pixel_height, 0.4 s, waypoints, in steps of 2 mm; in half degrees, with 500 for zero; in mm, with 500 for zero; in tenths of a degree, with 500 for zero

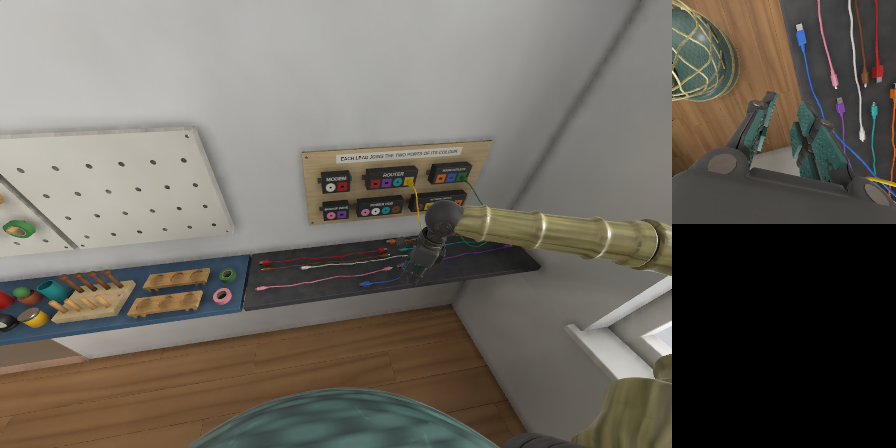R 232 566 431, -12 99 6, 39 -1 92, 30. Base. Camera 1433, 0 65 76, 100 0 0

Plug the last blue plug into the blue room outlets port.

R380275396498451489507 B500500500
